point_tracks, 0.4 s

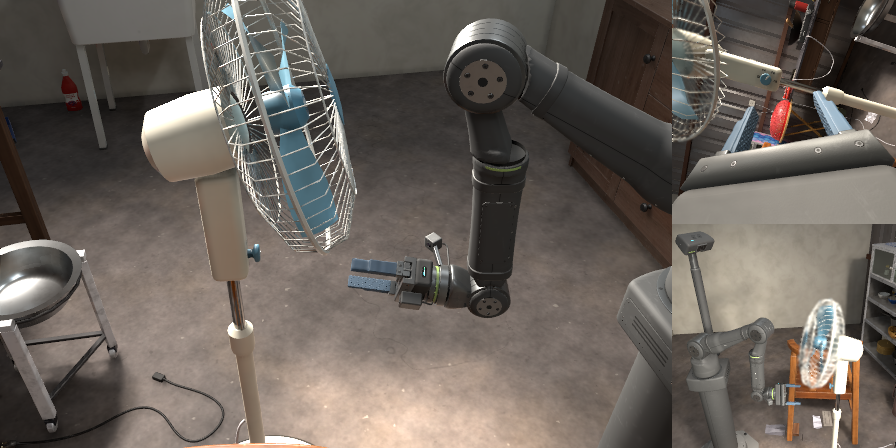R 35 86 1055, -99 -13 1, -4 39 92, 80. Camera 1518, -1 -79 -61
0: (425.6, 282.4, 1.054)
1: (357.7, 263.6, 1.010)
2: (353.7, 281.9, 1.101)

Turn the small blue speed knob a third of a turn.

0: (426.9, 283.1, 1.056)
1: (359.4, 264.5, 1.011)
2: (355.1, 282.6, 1.103)
